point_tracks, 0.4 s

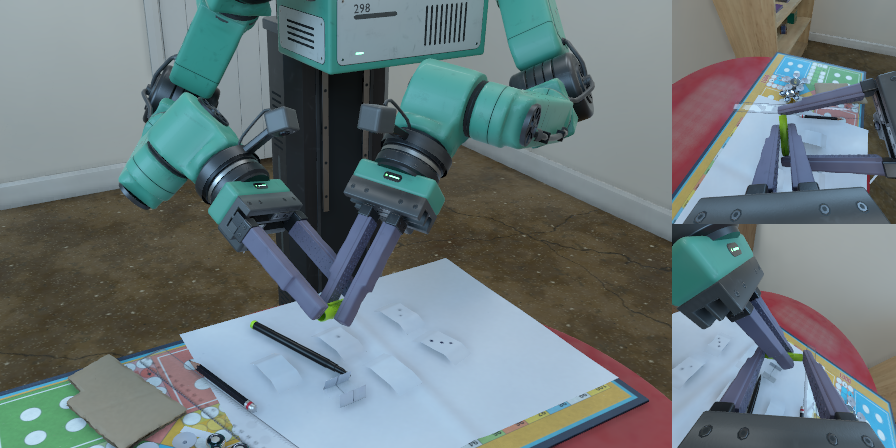R -3 66 619, 63 69 -34, -55 9 -83, 54. L 1 75 614, -46 86 -22, -81 -30 50, 11. Camera 430, 0 -90 -43
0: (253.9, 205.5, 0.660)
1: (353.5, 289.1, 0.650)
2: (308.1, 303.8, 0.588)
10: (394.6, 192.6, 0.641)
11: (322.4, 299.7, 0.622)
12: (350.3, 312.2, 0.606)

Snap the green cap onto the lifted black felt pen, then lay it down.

0: (253.9, 204.4, 0.660)
1: (356.4, 287.5, 0.656)
2: (303.3, 304.4, 0.583)
10: (394.7, 192.7, 0.641)
11: (327.4, 301.9, 0.619)
12: (345.4, 309.9, 0.609)
